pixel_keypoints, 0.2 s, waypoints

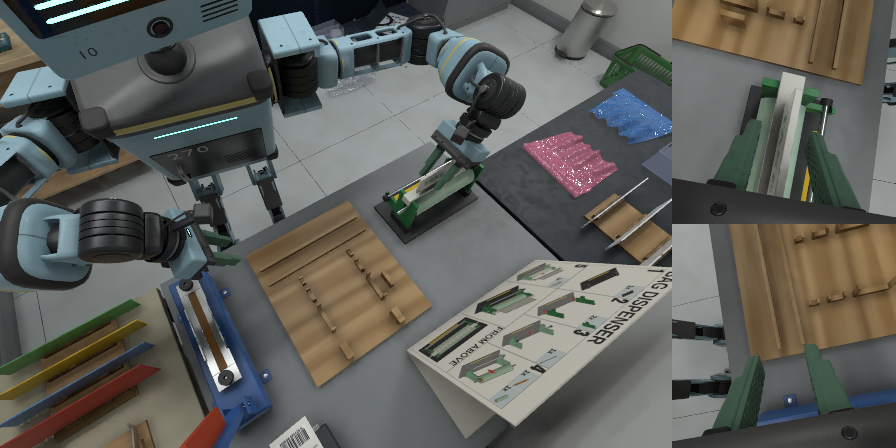R -204 50 597, 42 19 89, 55 73 -42, 36. L 224 -107 736, -42 66 62, -55 -73 40, 40. Base. Camera 758, 0 -49 -87

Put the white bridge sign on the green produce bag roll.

R336525500 L630362489 B500500500
